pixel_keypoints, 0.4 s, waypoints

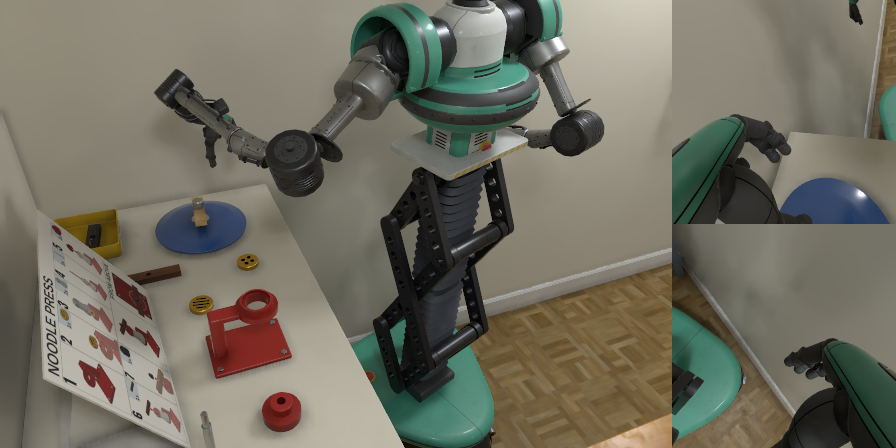R 346 -94 1672, 26 93 27, -59 -6 80, 96, tips 15 -12 123, 21 106 124, 4 106 125, -13 107 122, -28 104 102. L -267 -165 1284, 0 82 58, -46 52 -73, 62, tips 15 -8 125, 24 -85 125, 6 -85 125, -10 -40 66, -21 -39 60. Base. Camera 1711, 1 -81 -58

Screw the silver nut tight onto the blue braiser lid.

done
